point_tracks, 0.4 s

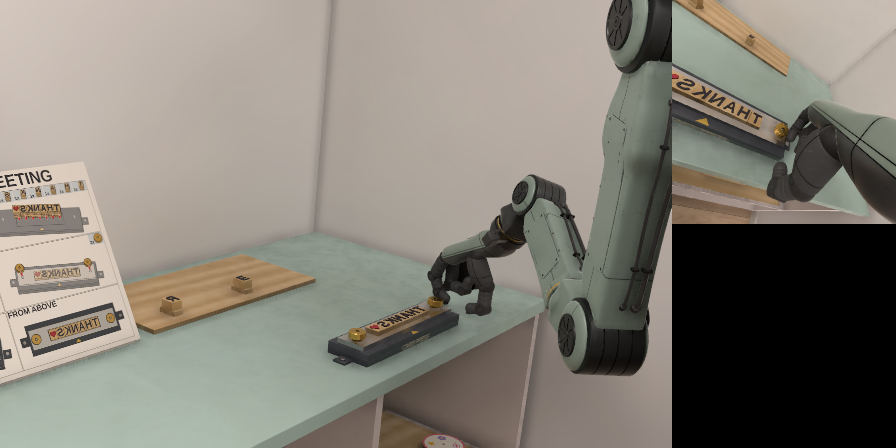R 219 152 1645, -8 96 26, -64 -25 72, 24, tips 23 27 129, 22 89 131, 8 52 89, -13 48 80. Base. Camera 585, 8 -96 -26
0: (466.0, 244.1, 1.614)
1: (467.1, 312.4, 1.629)
2: (448.7, 304.4, 1.661)
3: (0.023, 0.027, 0.129)
4: (0.022, 0.089, 0.131)
5: (0.008, 0.052, 0.089)
6: (-0.013, 0.048, 0.080)
base: (0.000, 0.000, 0.000)

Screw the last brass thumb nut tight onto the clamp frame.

0: (457.7, 247.7, 1.580)
1: (458.2, 317.0, 1.597)
2: (441.1, 309.5, 1.626)
3: (0.022, 0.027, 0.129)
4: (0.023, 0.082, 0.129)
base: (0.000, 0.000, 0.001)
